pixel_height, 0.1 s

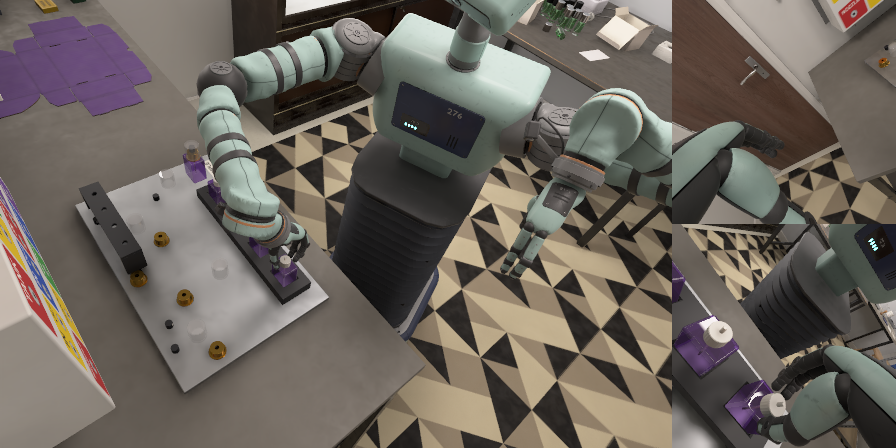R -2 693 465, -3 98 -17, 74 14 66, 28, tips 12 19 105, 20 59 106, 6 59 105. L 339 473 373, 0 100 0, 50 0 87, 81, tips 13 10 103, 18 -89 104, 3 -90 105. Base. Camera 784, 11 77 63, 99 -14 0

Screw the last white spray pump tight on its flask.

R284258091500500500498t500503500i500498500m500499500 L516245311 B500500500
